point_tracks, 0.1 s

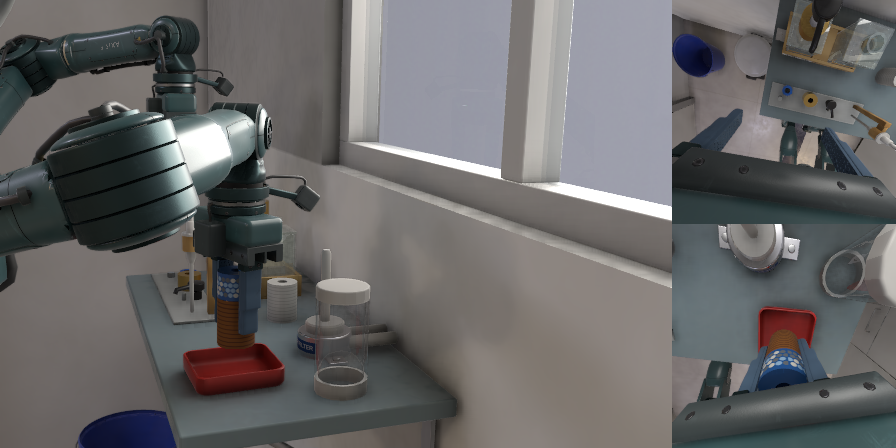R -113 105 850, -3 98 19, 65 16 -74, 38. L -259 -91 1226, -2 98 19, 35 18 -92, 110. Base. Camera 338, 2 -98 -19
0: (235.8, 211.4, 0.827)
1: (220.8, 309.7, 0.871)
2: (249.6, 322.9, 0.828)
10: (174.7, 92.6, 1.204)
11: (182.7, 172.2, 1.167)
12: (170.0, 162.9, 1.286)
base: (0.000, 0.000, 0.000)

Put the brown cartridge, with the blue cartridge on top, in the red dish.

0: (235.9, 214.2, 0.828)
1: (223.7, 313.6, 0.867)
2: (246.7, 324.2, 0.833)
